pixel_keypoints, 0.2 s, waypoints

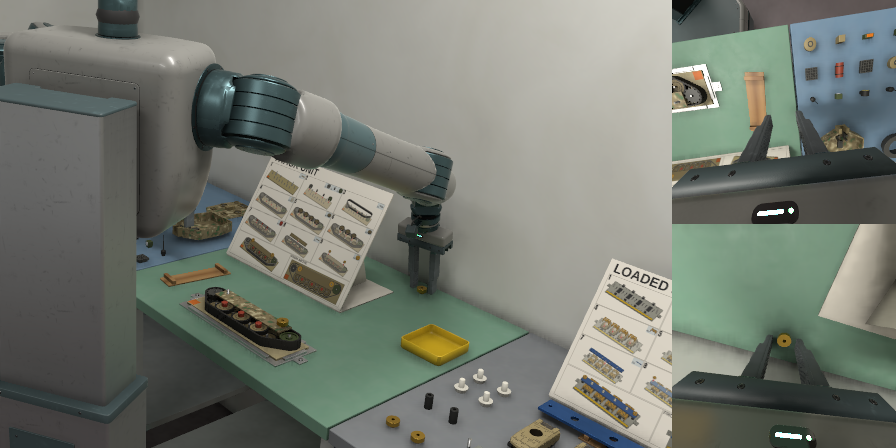R 217 152 2064, 2 88 48, -80 -27 53, 42. L -380 -13 2058, -8 93 35, -70 -30 65, 44. Base. Camera 1658, 8 -93 -35

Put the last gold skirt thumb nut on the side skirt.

R587527500589593505582588494 L348422500 B500500500
